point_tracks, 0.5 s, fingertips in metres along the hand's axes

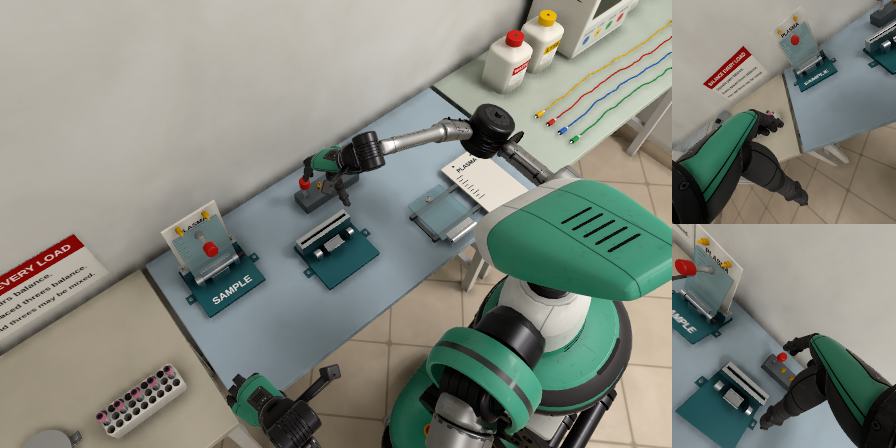R -21 -82 1165, 3 53 85, -76 -54 36, 96, tips 15 -12 123, 24 105 124, 6 106 125, -10 40 75, -21 38 77. L -124 335 950, 3 53 85, 76 54 -36, 96, tips 15 12 123, 21 -106 124, 4 -106 125, -13 -107 122, -28 -104 102. Base. Camera 1201, -3 -53 -85
0: (323.3, 153.6, 1.064)
1: (345.2, 200.6, 1.144)
2: (307.3, 174.4, 1.187)
3 thumb: (0.015, -0.012, 0.123)
4 index: (0.024, 0.105, 0.124)
5 middle: (0.006, 0.106, 0.125)
6 ring: (-0.010, 0.040, 0.075)
7 little: (-0.021, 0.038, 0.077)
10: (258.5, 385.6, 0.848)
11: (291.1, 423.3, 0.928)
12: (247.1, 381.6, 0.971)
13 thumb: (0.015, 0.012, 0.123)
14 index: (0.021, -0.106, 0.124)
15 middle: (0.004, -0.106, 0.125)
16 ring: (-0.013, -0.107, 0.122)
17 little: (-0.028, -0.104, 0.102)
base: (0.000, 0.000, 0.000)

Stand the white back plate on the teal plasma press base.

0: (329.5, 150.2, 1.076)
1: (349.5, 196.0, 1.157)
2: (316.1, 173.5, 1.197)
3 thumb: (0.015, -0.001, 0.124)
4 index: (0.024, 0.091, 0.125)
5 middle: (0.006, 0.095, 0.125)
6 ring: (-0.010, 0.040, 0.066)
7 little: (-0.021, 0.039, 0.060)
10: (258.5, 385.5, 0.848)
11: (291.1, 423.2, 0.928)
12: (247.1, 381.6, 0.971)
